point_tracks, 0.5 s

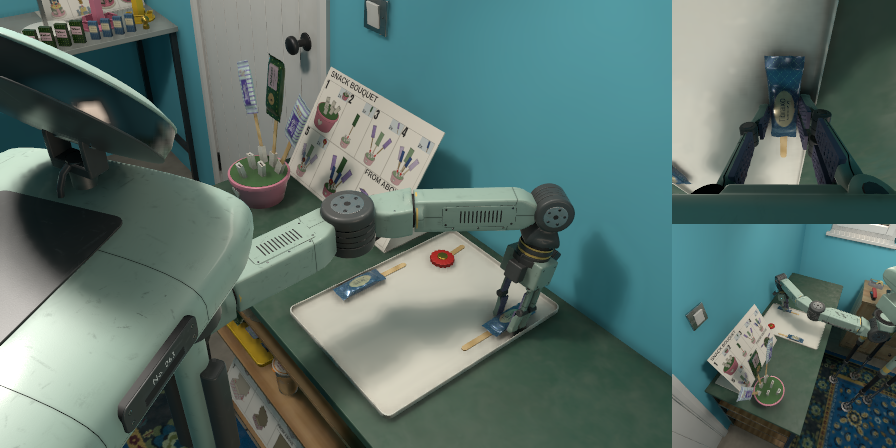R 342 179 1236, -16 85 51, 58 50 -65, 35. Base. Camera 923, 0 -79 -61
0: (527.4, 264.0, 1.175)
1: (497.6, 305.2, 1.253)
2: (518.7, 321.7, 1.218)
base: (0.000, 0.000, 0.000)

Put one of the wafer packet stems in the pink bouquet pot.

0: (518.3, 243.7, 1.152)
1: (497.3, 291.2, 1.223)
2: (505.0, 297.0, 1.210)
